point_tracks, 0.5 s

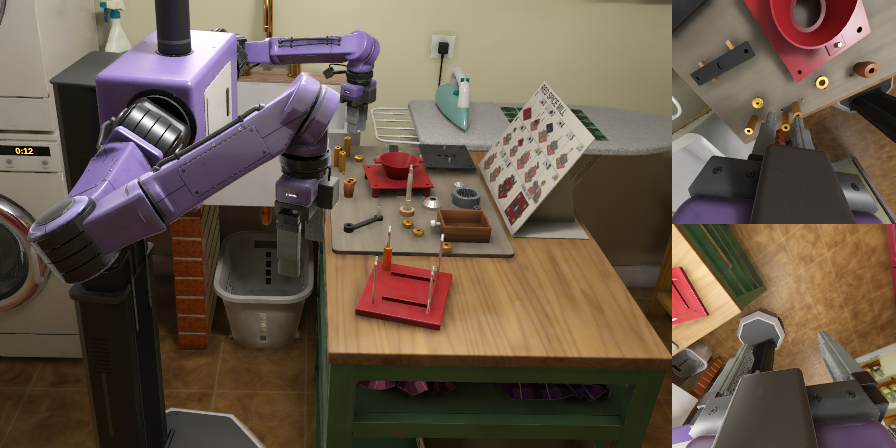R -48 35 1065, -4 88 48, -31 44 -84, 94. L 54 -254 1969, -4 88 47, -62 35 -71, 24. Base. Camera 851, 4 -88 -48
0: (303.4, 171.1, 1.007)
1: (314.8, 229.8, 1.113)
2: (286.9, 267.8, 1.017)
10: (358.0, 81.9, 1.912)
11: (350.4, 128.4, 1.953)
12: (360.4, 124.0, 1.984)
base: (0.000, 0.000, 0.000)

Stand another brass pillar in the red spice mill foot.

0: (303.5, 171.0, 1.007)
1: (314.9, 229.8, 1.113)
2: (287.0, 267.7, 1.017)
10: (349.6, 83.2, 2.011)
11: (342.9, 127.5, 2.051)
12: (351.4, 122.9, 2.085)
base: (0.000, 0.000, 0.001)
